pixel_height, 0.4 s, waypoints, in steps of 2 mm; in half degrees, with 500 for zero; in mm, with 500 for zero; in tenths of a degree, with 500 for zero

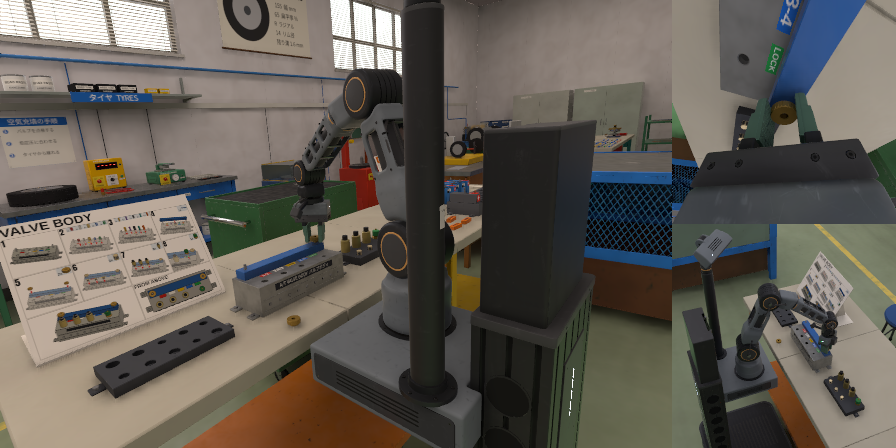R -83 296 1046, 0 100 1, -98 0 18, 29. Base. Camera 1262, -2 24 97, 100 7 0

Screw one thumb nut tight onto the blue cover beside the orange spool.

R314236483499602502471 B500500500
